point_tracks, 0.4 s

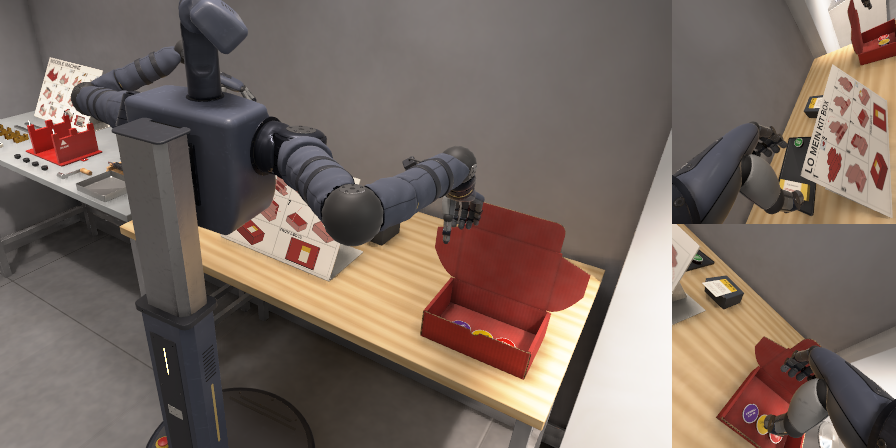R 263 13 1209, -3 89 46, 46 -40 79, 66, tips 15 6 124, 21 87 126, 4 87 125, -12 88 122, -28 89 109. L -300 -329 1605, 7 86 51, -98 16 -13, 66, tips 15 -6 124, 21 -87 125, 4 -87 125, -12 -88 122, -28 -90 109. Base. Camera 1696, 2 -87 -50
0: (458.3, 179.9, 1.153)
1: (445.5, 236.7, 1.175)
2: (456.4, 221.2, 1.243)
3: (0.015, 0.006, 0.124)
4: (0.021, 0.087, 0.126)
5: (0.004, 0.087, 0.125)
6: (-0.012, 0.088, 0.122)
7: (-0.028, 0.089, 0.109)
10: (228.6, 73.9, 1.543)
11: (221.0, 115.6, 1.600)
12: (249.7, 111.9, 1.611)
13: (0.015, -0.006, 0.124)
14: (0.021, -0.087, 0.125)
15: (0.004, -0.087, 0.125)
16: (-0.012, -0.088, 0.122)
17: (-0.028, -0.090, 0.109)
base: (0.000, 0.000, 0.000)

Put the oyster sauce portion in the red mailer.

0: (444.1, 158.9, 1.150)
1: (430.7, 216.1, 1.173)
2: (443.6, 201.8, 1.240)
3: (0.015, 0.005, 0.124)
10: (228.7, 73.9, 1.544)
11: (221.2, 115.6, 1.600)
12: (249.8, 111.9, 1.611)
13: (0.015, -0.007, 0.124)
15: (0.004, -0.088, 0.125)
